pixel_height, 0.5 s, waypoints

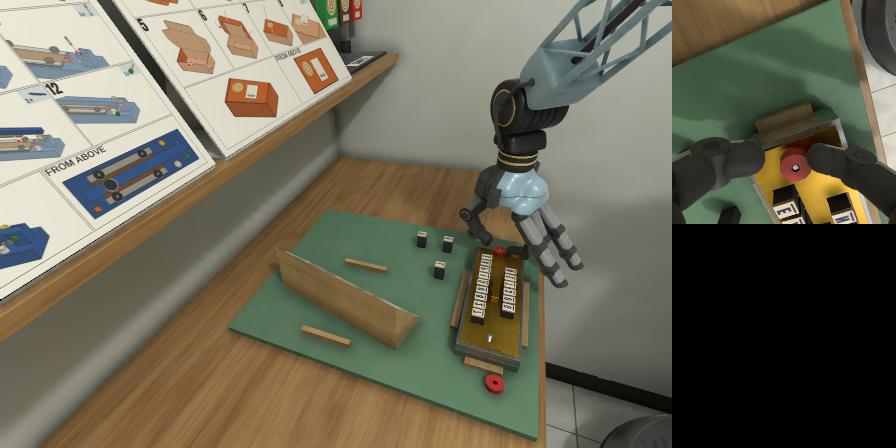R 282 457 557, 1 100 0, 66 0 -75, 30, tips 0 -26 158, 30 124 157, 0 27 161, -30 123 159. Camera 511, -4 56 83, 100 8 0

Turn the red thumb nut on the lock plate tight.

R490252053500500500494t500500500i500500500m500493497r500502498
